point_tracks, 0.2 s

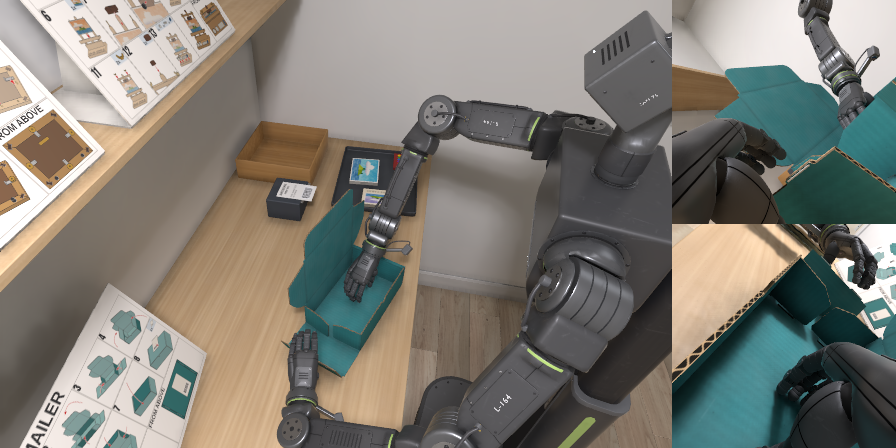R 76 183 1190, -3 72 69, -58 55 -60, 49, tips 13 9 105, 18 69 105, 4 72 105, -10 71 102, -23 73 92. L -55 294 1001, 1 -7 100, -1 100 7, 74, tips 13 4 104, 17 -82 105, 3 -83 105, -10 -83 102, -24 -83 88. Base. Camera 1763, 1 -73 -69
0: (366.4, 261.2, 1.106)
1: (369.5, 282.3, 1.210)
2: (355.9, 298.7, 1.169)
3: (0.013, 0.009, 0.105)
4: (0.018, 0.069, 0.105)
5: (0.004, 0.072, 0.105)
6: (-0.010, 0.071, 0.102)
7: (-0.023, 0.073, 0.092)
10: (307.4, 373.9, 0.882)
11: (310.8, 372.0, 1.005)
12: (311.1, 331.7, 0.998)
13: (0.013, 0.004, 0.104)
14: (0.017, -0.082, 0.105)
15: (0.003, -0.083, 0.105)
16: (-0.010, -0.083, 0.102)
17: (-0.024, -0.083, 0.088)
base: (0.000, 0.000, 0.000)

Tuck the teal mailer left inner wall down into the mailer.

0: (367.2, 263.7, 1.117)
1: (370.9, 284.1, 1.222)
2: (356.3, 301.6, 1.178)
3: (0.019, 0.005, 0.105)
4: (0.018, 0.072, 0.105)
5: (0.003, 0.071, 0.106)
7: (-0.023, 0.073, 0.091)
10: (309.5, 372.2, 0.898)
11: (312.6, 371.4, 1.020)
12: (312.9, 331.4, 1.014)
14: (0.017, -0.083, 0.105)
15: (0.003, -0.084, 0.105)
17: (-0.023, -0.083, 0.088)
